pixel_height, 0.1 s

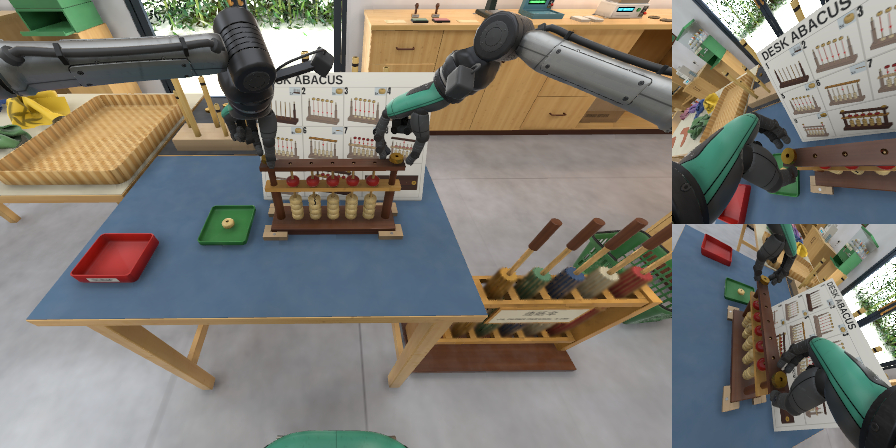R 118 281 439, 1 100 0, -84 1 54, 35, tips 15 22 124, 24 72 126, 6 72 125, -10 40 62, -22 40 56. L -132 280 438, 0 100 0, 43 0 -90, 36, tips 14 -22 124, 23 -72 126, 6 -72 126, -10 -40 61, -22 -39 56. Base. Camera 474, 0 74 68, 100 0 0

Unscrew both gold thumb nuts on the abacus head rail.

R395154193501550501501t500500500i501501500m500500500r500500501l500500502 L266154193500550499501t500500500i500500499m500500499r500500502l500500504 B500500500
